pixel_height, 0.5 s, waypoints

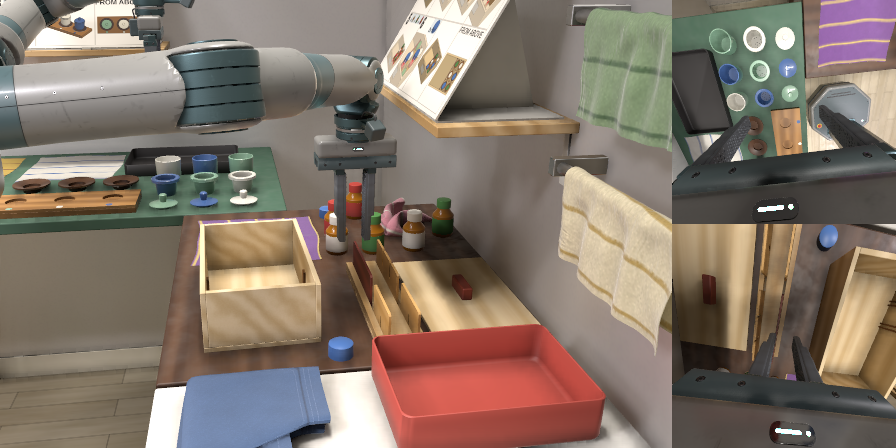R 31 419 1076, -1 100 0, -98 -1 -19, 31. L -408 260 1554, 0 100 0, 19 0 -98, 128. Base. Camera 532, 0 35 94, 100 0 0

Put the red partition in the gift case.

R362246085500503499497 L156090272 B500500500
